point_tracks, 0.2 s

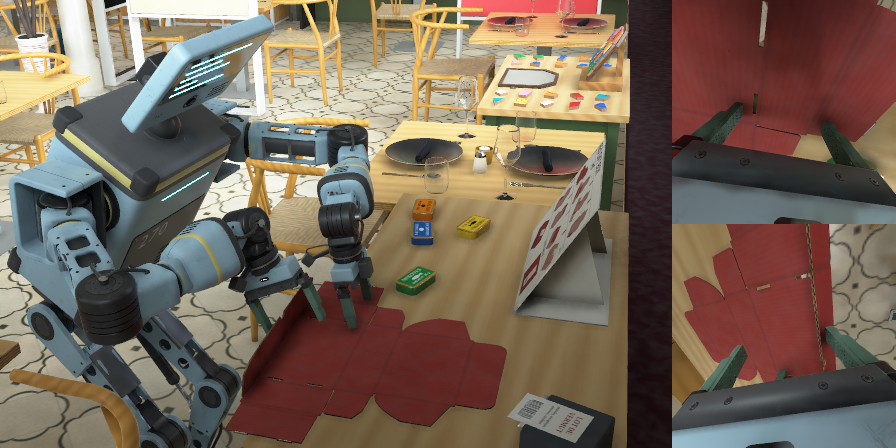R -81 186 1575, 42 87 26, -85 28 44, 110. L 52 181 1755, 22 91 35, 30 -41 86, 110. Base. Camera 1692, -4 -91 -42
0: (265.3, 266.4, 1.544)
1: (321.3, 311.9, 1.547)
2: (265.3, 327.1, 1.604)
10: (347.0, 257.1, 1.712)
11: (367.0, 292.7, 1.811)
12: (350.6, 322.6, 1.699)
base: (0.000, 0.000, 0.000)

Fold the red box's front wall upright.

0: (282.2, 277.2, 1.541)
1: (337.3, 324.0, 1.545)
2: (279.9, 337.3, 1.602)
10: (347.0, 262.4, 1.720)
11: (366.4, 297.4, 1.819)
12: (349.3, 327.8, 1.707)
